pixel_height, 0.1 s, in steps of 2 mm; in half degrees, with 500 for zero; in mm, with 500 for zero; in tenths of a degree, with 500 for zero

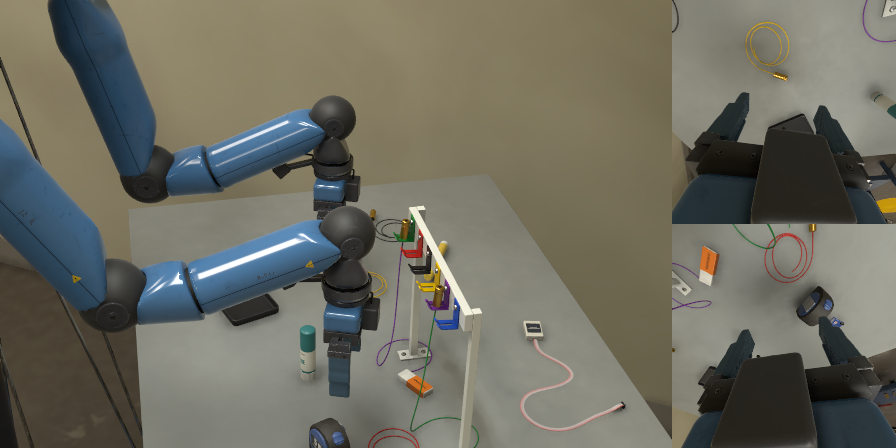R 18 948 1152, 0 100 0, -17 0 -99, 94. L -3 949 1506, 0 100 0, -17 0 -99, 94. Base. Camera 1929, 0 52 85, 100 0 0

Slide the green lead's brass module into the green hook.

R343364491500500500500 L330234491500500500500 B505510495
